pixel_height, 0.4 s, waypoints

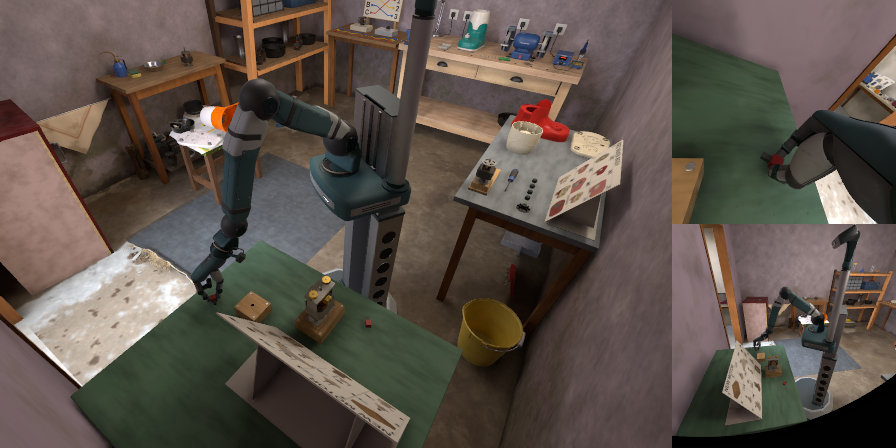R -356 861 627, 10 97 -24, -92 0 -40, 4, tips 15 32 124, 16 58 126, 7 44 66. Base. Camera 883, 1 67 75, 100 -2 0

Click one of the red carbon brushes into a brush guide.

R218289047500498500496t502511497i501490497m500501497
